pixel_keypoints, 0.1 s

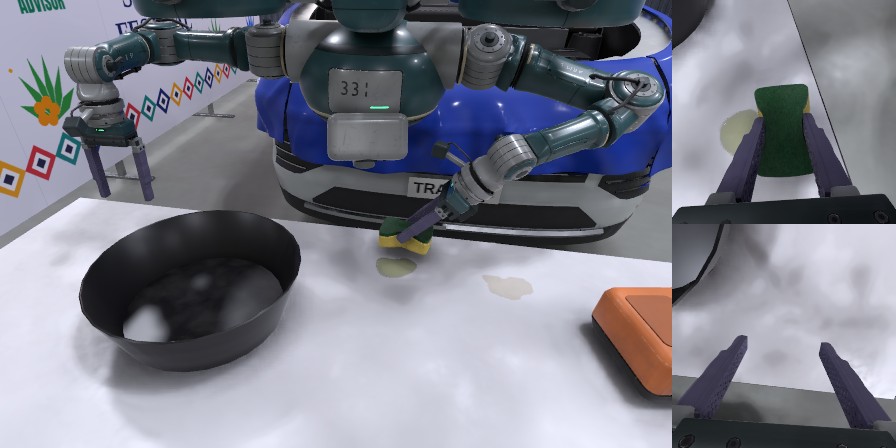R -401 -61 773, -1 86 50, -99 -9 13, 80. L 135 11 773, -62 51 60, 35 -50 79, 39. Camera 1221, 0 -85 -53

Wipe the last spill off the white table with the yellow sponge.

R274360500 L619456500572497497567519503
